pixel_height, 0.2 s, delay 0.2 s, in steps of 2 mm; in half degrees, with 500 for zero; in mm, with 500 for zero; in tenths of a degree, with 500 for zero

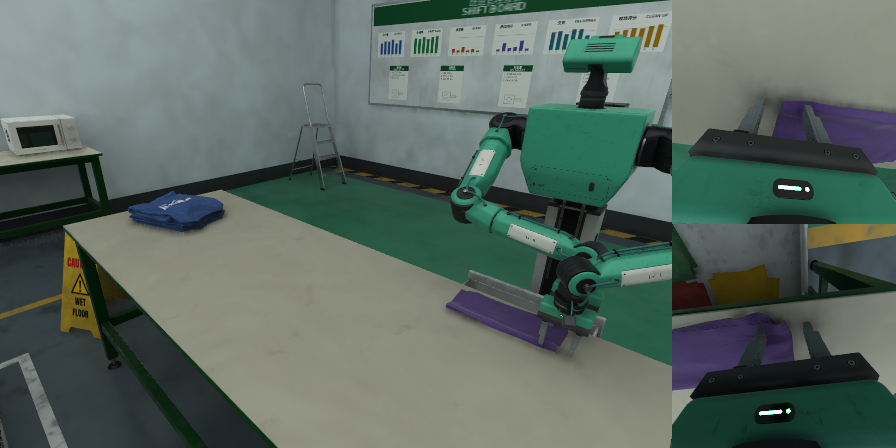R 624 642 862, -8 100 -4, 75 4 -66, 55. L 556 638 783, 3 100 9, -76 -4 65, 56. Base. Camera 1459, 0 37 93, 100 0 0

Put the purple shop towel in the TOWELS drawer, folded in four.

R564327406 L555345409 B500500500
